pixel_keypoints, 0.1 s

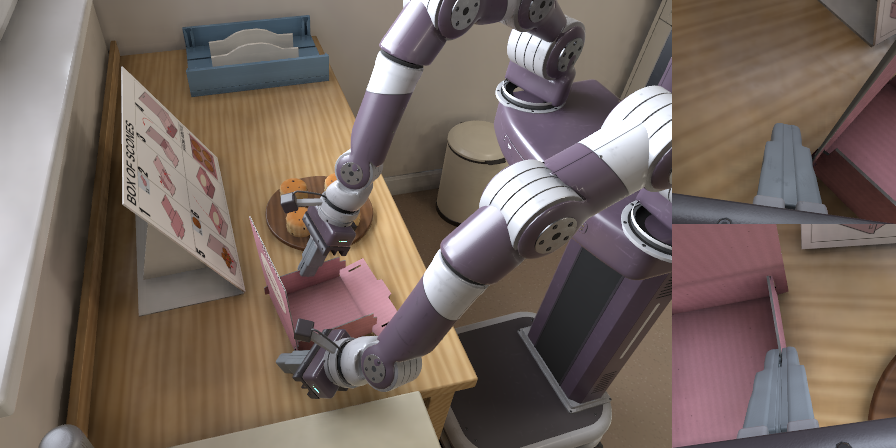R -51 80 981, -39 76 51, -41 -64 65, 1. L -79 226 879, -68 19 71, 47 -62 62, 0. Base. Camera 803, 1 -71 -70

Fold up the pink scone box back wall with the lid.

R497491502472571503469562499 L504702505457697504451711504 B500500500
